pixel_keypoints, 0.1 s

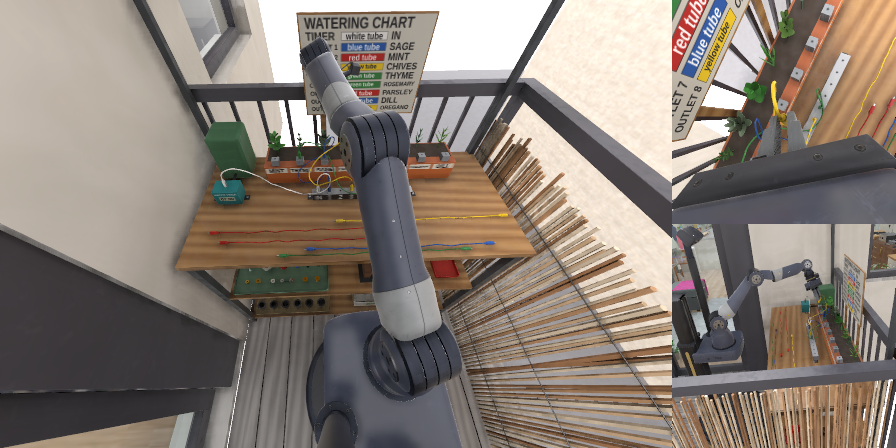R 30 -338 742, 34 26 91, 69 59 -42, 12. Base. Camera 697, 0 -58 -81

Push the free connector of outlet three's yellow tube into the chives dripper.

R511310535521342527525346535 B500500500
